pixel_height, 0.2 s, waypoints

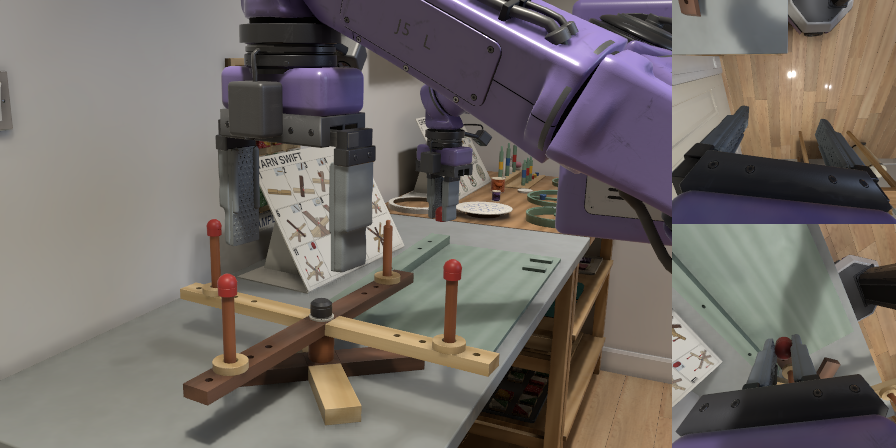R 196 293 1271, 1 100 0, 63 0 -77, 23. L -32 136 503, 0 100 0, 78 0 -63, 94. Base. Camera 490, 0 24 97, 100 0 0

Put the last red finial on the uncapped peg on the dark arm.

R413204221499479501477 L291238354500500500500 B500500500
